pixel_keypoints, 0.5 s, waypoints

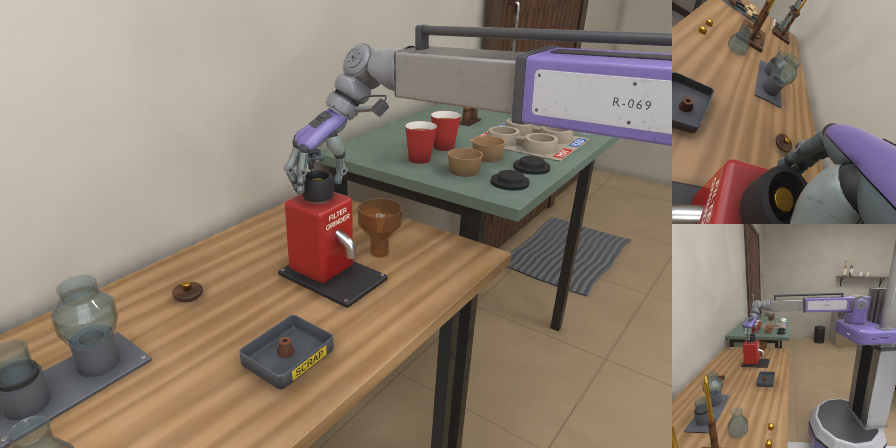R -34 -81 1064, 3 88 47, -91 22 -35, 66, tips 15 7 122, 24 88 123, 7 88 123, -8 31 78, -18 33 70. Base. Camera 620, -3 -89 -46

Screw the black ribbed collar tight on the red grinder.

R478343503482423516480445485t500508500i500491500m500492500r500500500l500500500
